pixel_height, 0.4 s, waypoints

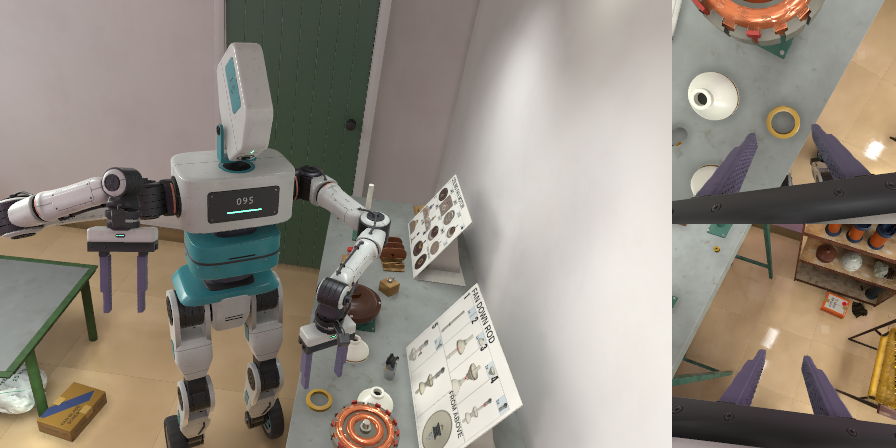R -366 703 830, 8 91 -40, -99 3 -12, 56. L 71 934 903, 0 100 0, -87 0 -50, 83. Base. Camera 1024, 5 48 87, 99 -11 0

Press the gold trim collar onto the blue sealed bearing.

R124305320500500500500 L321380072500500500500 B500500500
